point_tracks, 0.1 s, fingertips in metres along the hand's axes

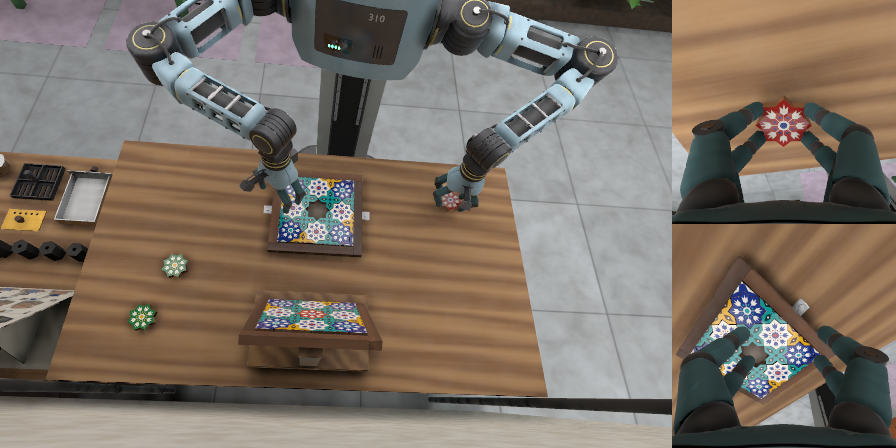R -134 -76 897, -7 43 90, -68 -68 27, 70, tips 19 -43 131, 19 43 131, -19 43 131, -19 -42 131. L 301 -65 983, -8 41 91, -97 -22 2, 39, tips 19 27 130, 19 -28 131, -19 -28 131, -19 27 131. Base. Camera 897, 8 -42 -91
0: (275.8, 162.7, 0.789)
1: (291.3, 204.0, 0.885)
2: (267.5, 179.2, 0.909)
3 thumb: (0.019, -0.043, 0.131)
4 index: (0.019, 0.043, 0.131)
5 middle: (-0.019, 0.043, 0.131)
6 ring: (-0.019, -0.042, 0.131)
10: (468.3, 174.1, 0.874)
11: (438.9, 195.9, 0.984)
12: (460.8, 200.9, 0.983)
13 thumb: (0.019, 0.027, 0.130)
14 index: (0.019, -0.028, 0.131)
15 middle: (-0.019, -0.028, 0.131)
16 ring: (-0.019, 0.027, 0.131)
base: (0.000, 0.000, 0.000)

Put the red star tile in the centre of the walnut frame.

0: (242.2, 146.2, 0.787)
1: (261.2, 189.0, 0.884)
2: (237.9, 164.1, 0.907)
4 index: (0.019, 0.044, 0.131)
6 ring: (-0.019, -0.043, 0.131)
10: (435.8, 174.5, 0.865)
11: (412.5, 197.3, 0.974)
12: (429.1, 200.4, 0.974)
13 thumb: (0.019, 0.017, 0.128)
14 index: (0.019, -0.011, 0.126)
15 middle: (-0.019, -0.011, 0.127)
16 ring: (-0.019, 0.011, 0.126)
